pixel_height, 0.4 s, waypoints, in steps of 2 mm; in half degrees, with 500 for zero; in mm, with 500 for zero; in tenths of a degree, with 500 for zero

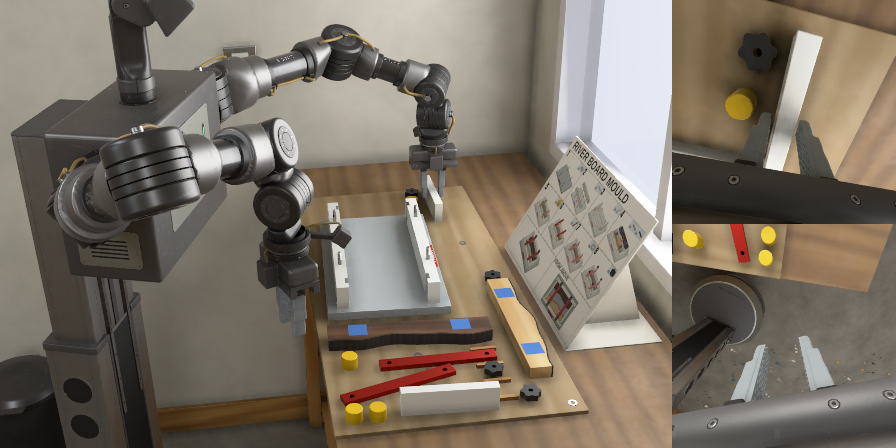R -95 769 1188, 0 100 0, 47 0 -88, 34. L 204 973 2073, 0 100 0, 100 0 10, 29. Base. Camera 1904, -2 45 89, 100 4 0

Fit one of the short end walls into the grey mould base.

R291320568 L431195460500500500500 B500500500
